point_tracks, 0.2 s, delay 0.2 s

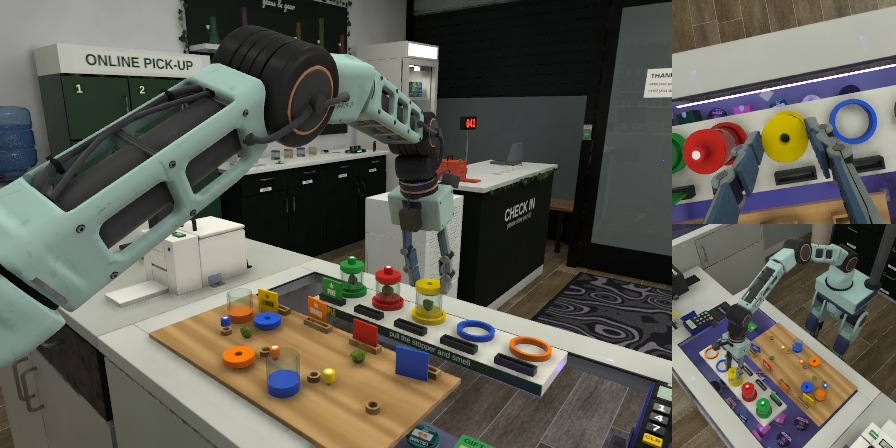R 174 100 855, 19 87 46, 80 14 -59, 51. Base. Camera 420, -1 -97 -25
0: (422.0, 220.6, 0.800)
1: (411.5, 272.9, 0.876)
2: (446.3, 280.8, 0.834)
base: (0.000, 0.000, 0.000)

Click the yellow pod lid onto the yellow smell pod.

0: (421.6, 234.6, 0.807)
1: (413.5, 285.8, 0.880)
2: (443.3, 293.1, 0.844)
